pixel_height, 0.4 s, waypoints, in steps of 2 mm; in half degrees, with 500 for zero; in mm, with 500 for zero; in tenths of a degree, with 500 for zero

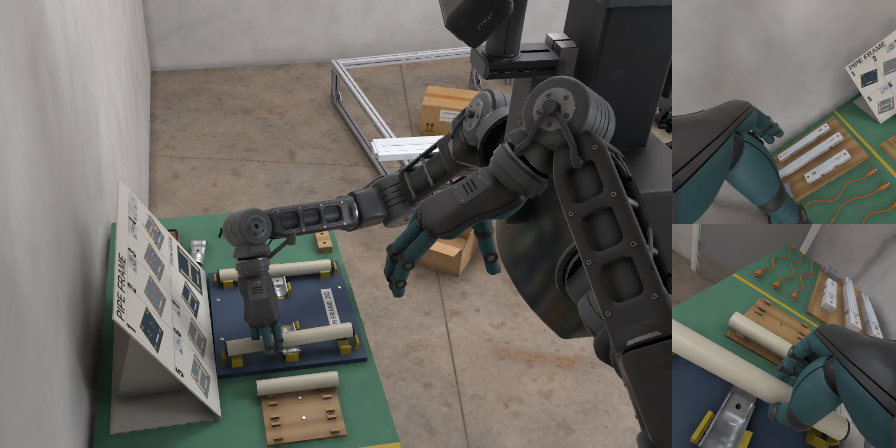R -98 1039 1084, 8 100 2, 17 1 -98, 22, tips 15 28 124, 25 65 126, 7 65 125, -10 42 56. L 137 552 695, 0 100 0, 99 0 17, 96, tips 15 12 123, 21 -106 124, 4 -106 125, -13 -107 122. Base. Camera 1848, 1 58 82, 100 -2 0

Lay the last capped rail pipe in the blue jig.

R271344398500500500486t503529489i497483494m499484493r500500500 L443269648 B500500500
